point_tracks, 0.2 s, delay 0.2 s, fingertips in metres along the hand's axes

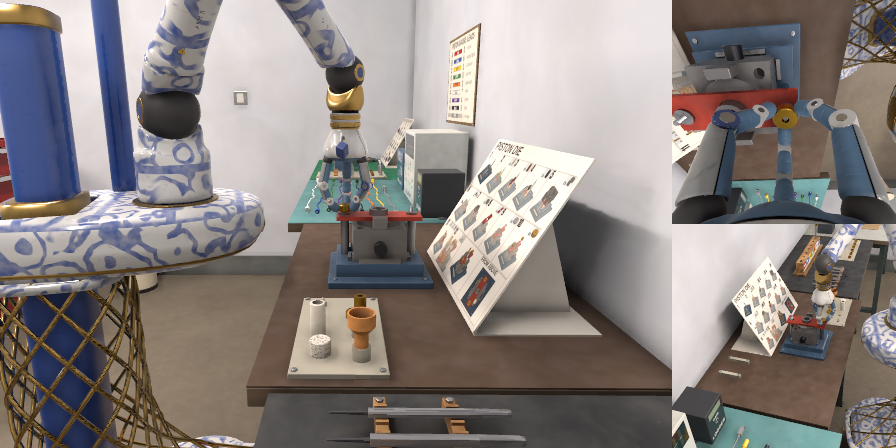R 19 -42 971, 1 97 24, -82 -13 56, 26, tips 0 -19 147, 19 11 147, -19 12 147. Base. Camera 337, -1 -97 -24
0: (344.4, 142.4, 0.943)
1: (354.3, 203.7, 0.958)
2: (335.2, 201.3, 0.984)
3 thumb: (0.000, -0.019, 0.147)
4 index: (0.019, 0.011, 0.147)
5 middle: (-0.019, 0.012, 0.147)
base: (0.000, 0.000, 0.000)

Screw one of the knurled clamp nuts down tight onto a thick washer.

0: (344.0, 142.2, 0.943)
1: (347.1, 204.2, 0.951)
2: (342.4, 200.5, 0.990)
3 thumb: (0.000, 0.011, 0.127)
4 index: (-0.020, -0.011, 0.115)
5 middle: (0.019, -0.012, 0.116)
